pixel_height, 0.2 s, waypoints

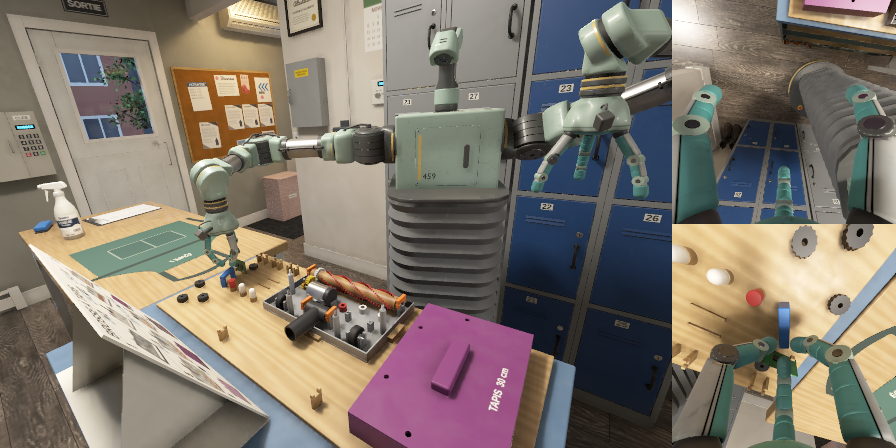R -333 373 793, 0 100 0, -76 0 65, 18, tips 0 -18 146, 15 9 147, -14 9 146. L 449 158 570, 0 100 0, -100 0 4, 142, tips 0 82 147, 71 -41 147, -71 -41 147. Base. Camera 445, -2 34 94, 100 7 0

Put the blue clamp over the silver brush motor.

R229266053500500500501t500500500i500500500m500500500 L582182288500501500500 B500500500
